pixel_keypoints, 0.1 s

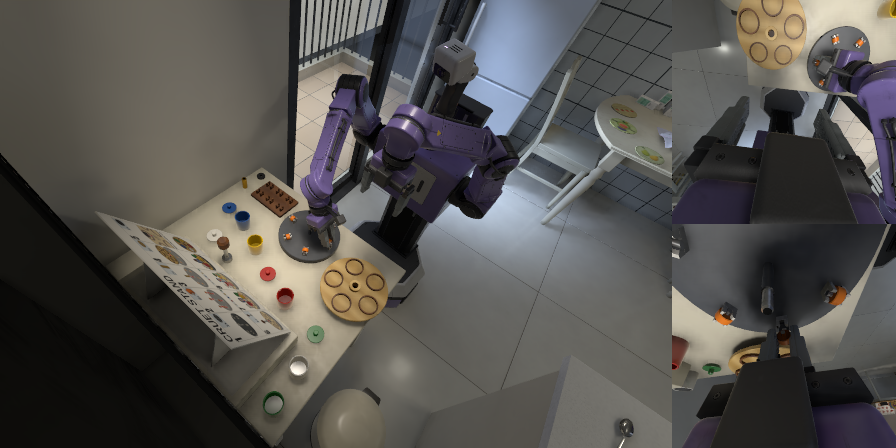R -25 53 1005, 14 76 64, 62 -57 54, 19. L 114 -64 783, -14 60 79, -73 -60 33, 94. Base. Camera 885, 14 -60 -79

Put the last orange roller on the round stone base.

R485481506489527511493522501 L558407500
